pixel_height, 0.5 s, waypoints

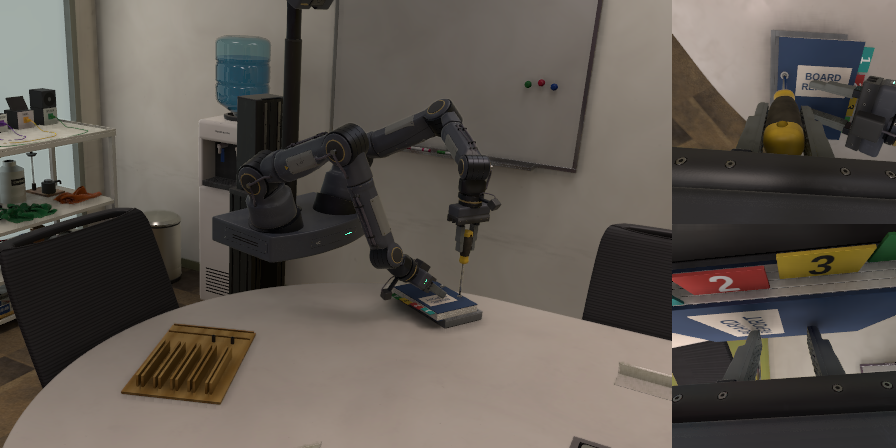R 319 774 1860, 69 58 43, -52 0 85, 46. L 390 639 1860, 0 100 0, -87 0 -49, 31. Base. Camera 836, 2 30 95, 100 -5 0

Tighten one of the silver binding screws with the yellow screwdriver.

R434290059500500501500 L464244203500408499469 B500500500
